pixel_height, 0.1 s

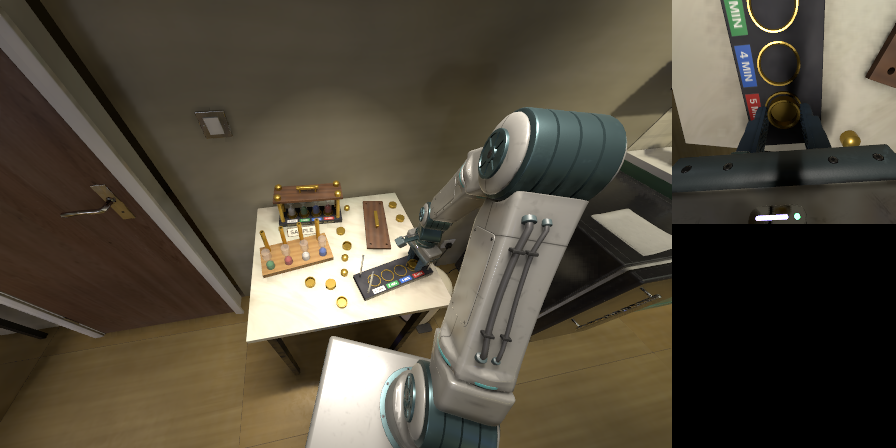R 266 651 412, 0 100 -1, -37 1 93, 35. Base. Head 13 48. Camera 693, 0 74 67, 100 0 0

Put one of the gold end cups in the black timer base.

R413262039500500500496 B500500500
